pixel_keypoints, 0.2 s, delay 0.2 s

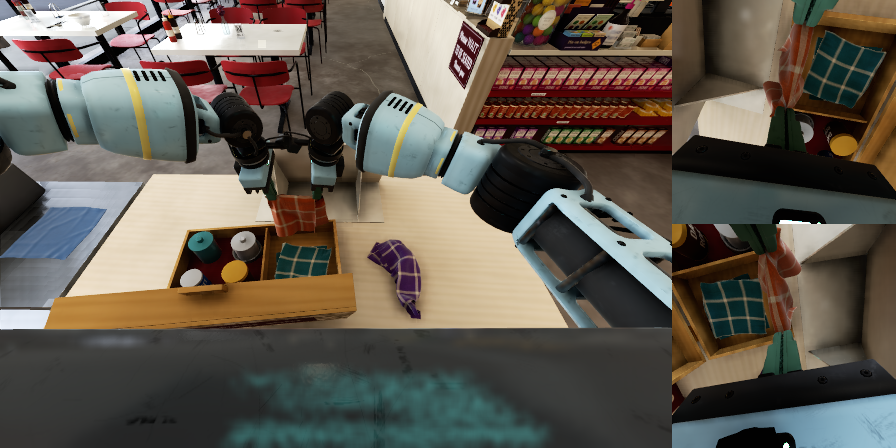R -47 -76 604, -18 53 83, -7 -85 52, 2. L -158 -73 602, 6 50 86, 0 86 -50, 2. Base. Head 0 52. Camera 623, 0 -62 -78

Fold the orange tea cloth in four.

R488420508481478502481470497 L419422507435478502436472497 E499500
